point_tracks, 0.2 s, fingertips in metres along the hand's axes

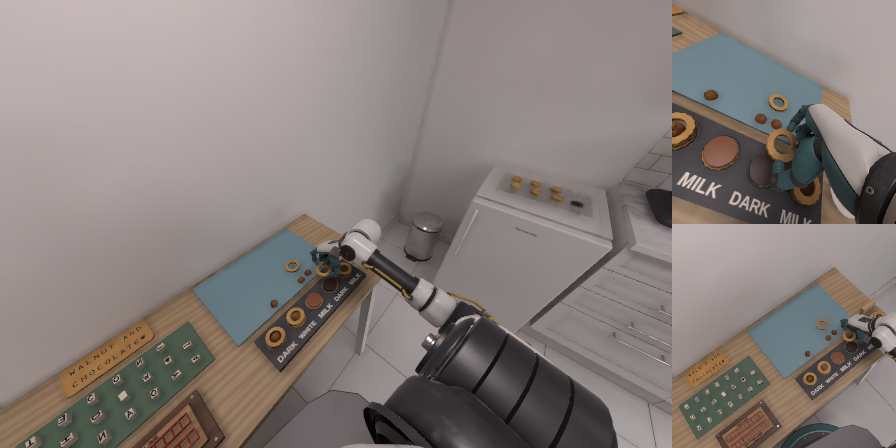R -40 156 749, -16 86 49, -75 -43 50, 32, tips 16 15 109, 16 79 109, 7 44 65, -10 42 59, -22 40 54. Base. Camera 661, 0 -76 -65
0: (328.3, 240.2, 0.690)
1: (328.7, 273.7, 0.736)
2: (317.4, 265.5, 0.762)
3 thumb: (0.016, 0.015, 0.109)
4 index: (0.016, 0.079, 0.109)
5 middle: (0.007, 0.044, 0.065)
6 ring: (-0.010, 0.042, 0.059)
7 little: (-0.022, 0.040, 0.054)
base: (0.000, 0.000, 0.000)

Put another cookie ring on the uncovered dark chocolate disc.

0: (333.6, 247.6, 0.682)
1: (331.9, 279.9, 0.731)
2: (323.7, 274.0, 0.749)
3 thumb: (0.016, 0.018, 0.109)
4 index: (0.016, 0.075, 0.108)
5 middle: (0.007, 0.044, 0.066)
7 little: (-0.021, 0.040, 0.054)
